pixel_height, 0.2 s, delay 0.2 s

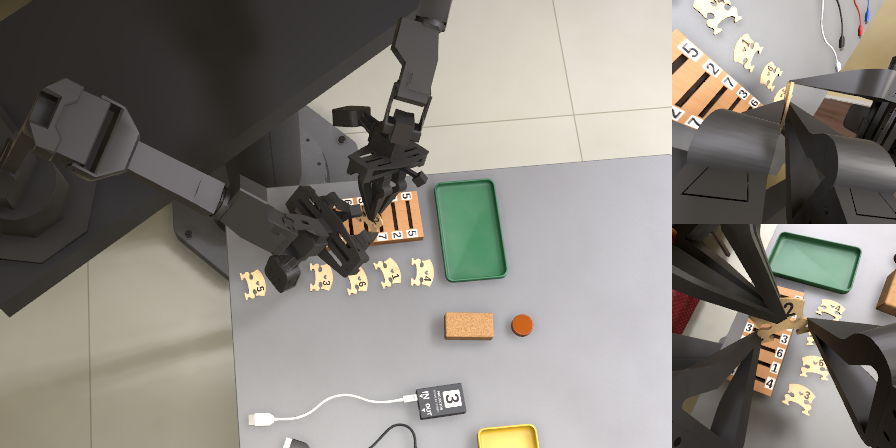R 53 1579 569, 58 75 33, 59 -10 -80, 45. L 67 1568 587, -26 74 -62, -65 -61 -45, 2. Camera 1688, 1 94 34, 100 -1 0

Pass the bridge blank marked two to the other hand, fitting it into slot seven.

R361224110501500500513 L371211120500500500498
